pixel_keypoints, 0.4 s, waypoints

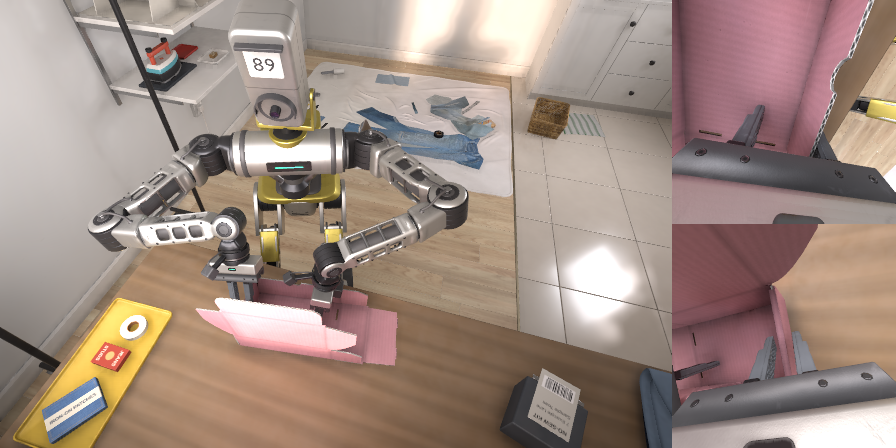R -225 190 853, 4 92 40, -99 -3 17, 24. L -41 209 918, -13 63 76, 14 -75 64, 53. Base. Camera 850, 0 -65 -76

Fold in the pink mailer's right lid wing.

R355546455391603455382606465 L489590514487600517482642515 B500500500
